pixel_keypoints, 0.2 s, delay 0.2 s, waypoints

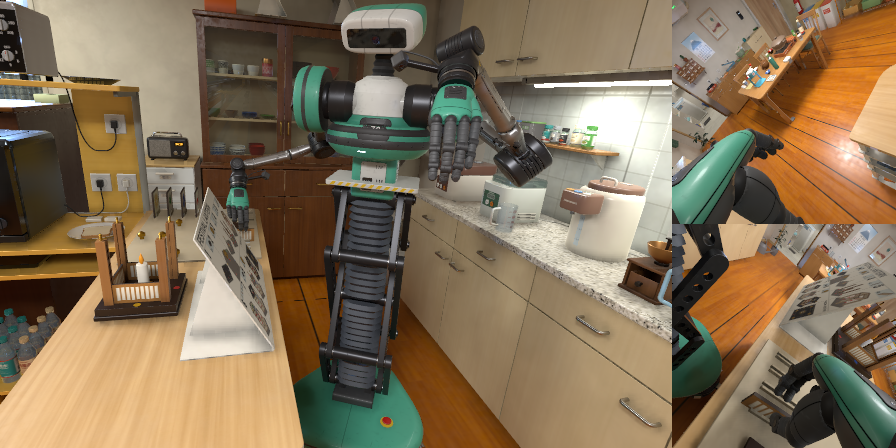R -336 7 1367, -6 95 32, 24 33 -92, 20, tips 15 29 124, 23 64 126, 6 64 125, -10 40 66, -21 39 60. L 167 -94 627, -6 95 32, 23 -30 93, 96, tips 15 12 123, 21 -106 124, 4 -106 125, -13 -107 122, -28 -104 102. Base. Camera 1367, 6 -95 -32

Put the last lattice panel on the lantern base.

R407461504407506500407510508t500500500i500500500m500500500r500500500l500500500 L610301500598407500599423499 B500500500
